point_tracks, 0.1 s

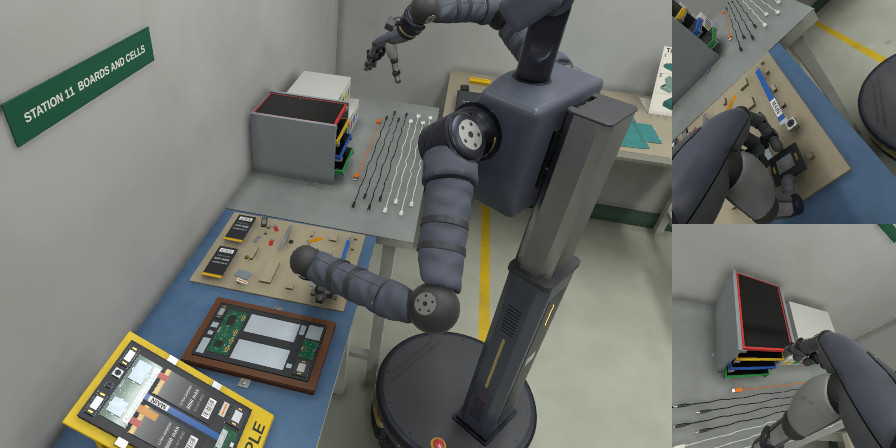R 132 -429 1437, -4 79 61, -67 -47 57, 96, tips 15 -12 123, 21 106 124, 4 106 125, -13 107 122, -28 104 102. L -28 176 1305, -4 78 62, -28 59 -76, 18, tips 17 -24 107, 17 -68 108, 6 -45 63, -10 -42 56, -22 -41 51. Base. Camera 957, 5 -79 -61
0: (385.9, 28.3, 1.364)
1: (396.5, 78.1, 1.404)
2: (366.9, 65.6, 1.470)
3: (0.015, -0.012, 0.123)
4: (0.021, 0.106, 0.124)
5: (0.004, 0.106, 0.125)
6: (-0.013, 0.107, 0.122)
7: (-0.028, 0.104, 0.102)
10: (325.2, 256.8, 1.230)
11: (321.8, 296.5, 1.290)
12: (326.2, 286.4, 1.319)
13: (0.017, -0.024, 0.107)
14: (0.017, -0.068, 0.108)
15: (0.006, -0.045, 0.063)
16: (-0.010, -0.042, 0.056)
17: (-0.022, -0.041, 0.051)
base: (0.000, 0.000, 0.000)

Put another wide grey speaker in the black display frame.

0: (385.8, 28.3, 1.364)
1: (396.5, 78.1, 1.404)
2: (366.9, 65.6, 1.470)
10: (324.9, 253.0, 1.209)
11: (322.8, 291.4, 1.275)
12: (324.5, 285.2, 1.293)
13: (0.017, -0.028, 0.104)
14: (0.018, -0.062, 0.106)
15: (0.006, -0.044, 0.063)
17: (-0.021, -0.041, 0.051)
